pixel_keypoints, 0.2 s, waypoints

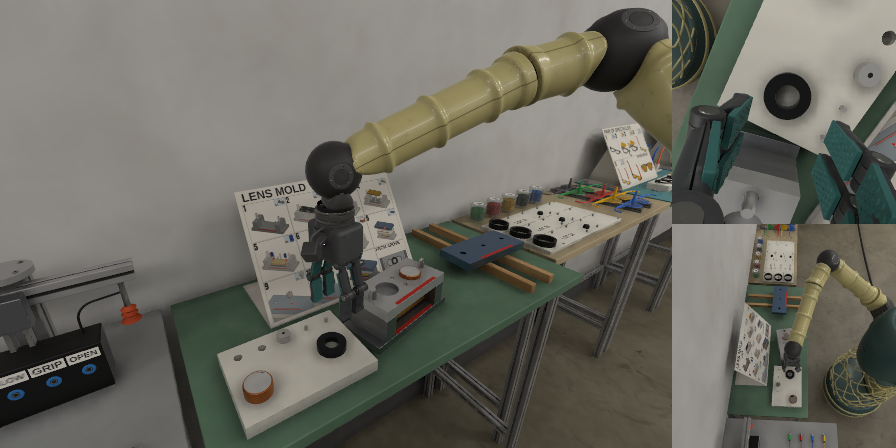R 1 132 590, 2 92 38, -69 -27 68, 62. Camera 475, -2 -92 -38

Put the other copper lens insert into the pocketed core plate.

R474537449493648450463616455
